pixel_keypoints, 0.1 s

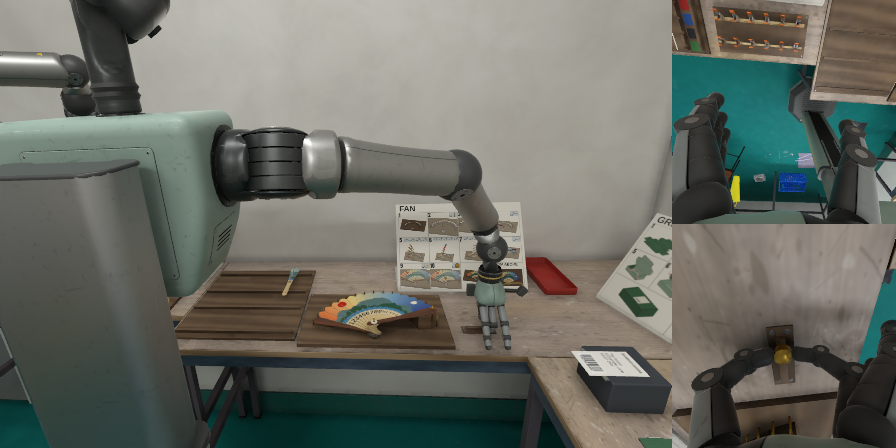R 416 288 1024, 5 96 27, -9 27 -96, 16, tips 0 -19 129, 23 101 130, 0 15 130, -23 100 132. L -646 -98 1021, 5 94 33, 99 -2 -11, 126, tips 0 76 145, 23 -74 147, 0 -74 147, -23 -74 147. Base. Camera 632, -5 -94 -33

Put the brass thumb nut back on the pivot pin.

R651593500647649492649655507t500503498i500495504m500495498r500494505 L256381500292445500243447500 B500500500
